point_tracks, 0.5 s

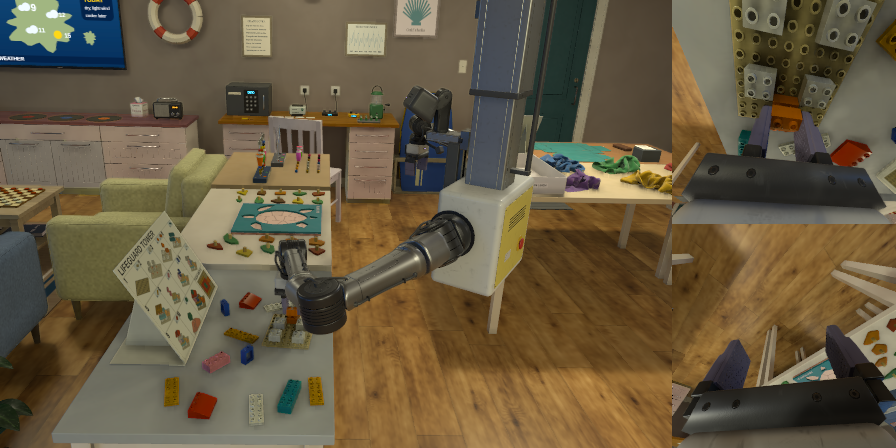R 311 -212 2090, -3 93 36, -56 28 -78, 94. L -124 241 1548, -2 93 36, -99 -6 9, 30. Base. Camera 832, 2 -93 -36
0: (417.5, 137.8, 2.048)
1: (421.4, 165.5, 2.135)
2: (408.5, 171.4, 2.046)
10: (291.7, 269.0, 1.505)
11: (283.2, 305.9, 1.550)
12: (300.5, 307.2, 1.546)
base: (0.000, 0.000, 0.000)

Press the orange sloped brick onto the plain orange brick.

10: (291.7, 270.0, 1.509)
11: (288.5, 307.4, 1.552)
12: (295.5, 307.9, 1.551)
